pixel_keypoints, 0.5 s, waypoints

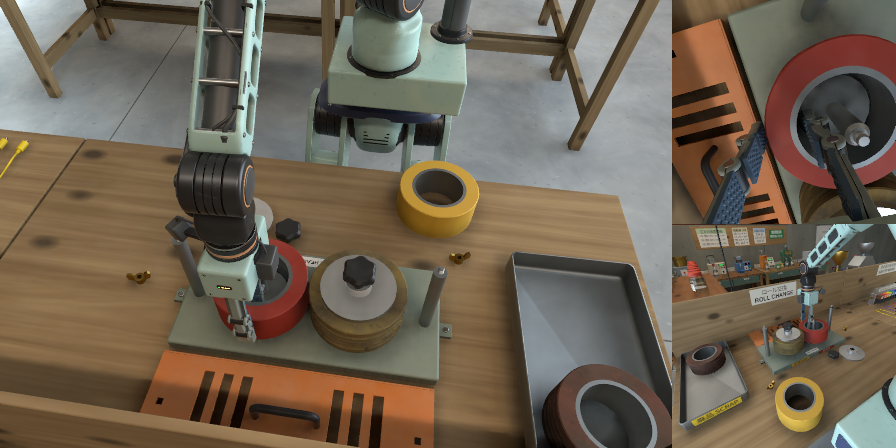R -128 136 716, -1 64 77, 15 -76 63, 45. Base. Camera 729, 1 -63 -77

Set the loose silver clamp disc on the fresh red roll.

R401551466408648474418593471 B500500500
